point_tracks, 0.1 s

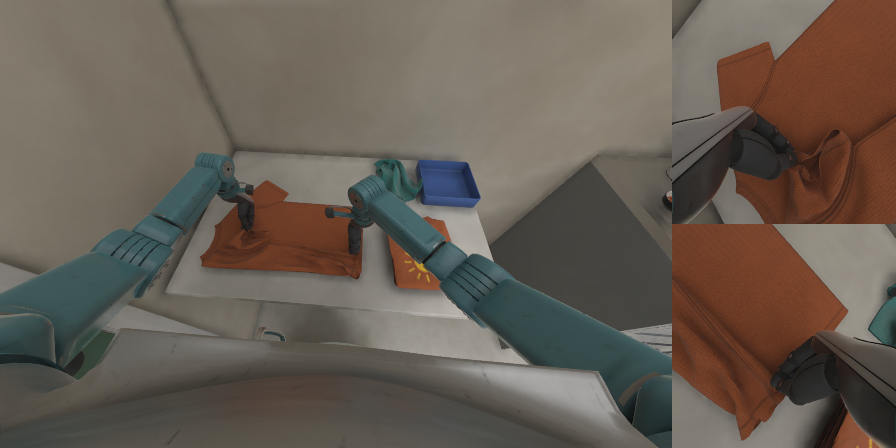R 53 82 671, -5 95 31, 6 -31 95, 0, tips 12 48 121, 22 46 122, 3 56 126. L -288 12 718, -5 95 32, -7 31 -95, 0, tips 19 -47 122, 22 -57 126, 5 -50 122. Base. Head 5 56. Camera 1473, 0 -56 -83
0: (355.8, 211.8, 0.634)
1: (352.7, 251.9, 0.662)
2: (352.6, 249.0, 0.681)
3: (0.012, 0.048, 0.121)
4: (0.022, 0.046, 0.122)
5: (0.003, 0.056, 0.126)
10: (242.1, 189.4, 0.680)
11: (243.6, 227.7, 0.709)
12: (246.4, 225.6, 0.728)
13: (0.019, -0.047, 0.122)
14: (0.022, -0.057, 0.126)
15: (0.005, -0.050, 0.122)
base: (0.000, 0.000, 0.000)
head: (0.080, 0.980)

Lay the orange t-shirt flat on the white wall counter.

0: (355.8, 211.5, 0.634)
1: (352.7, 251.6, 0.662)
2: (352.6, 248.7, 0.681)
3: (0.017, 0.057, 0.117)
4: (0.021, 0.042, 0.120)
5: (0.005, 0.049, 0.122)
10: (242.2, 189.2, 0.681)
11: (243.7, 227.4, 0.709)
12: (246.5, 225.4, 0.728)
13: (0.017, -0.057, 0.117)
14: (0.020, -0.042, 0.120)
15: (0.004, -0.050, 0.122)
head: (0.079, 0.980)
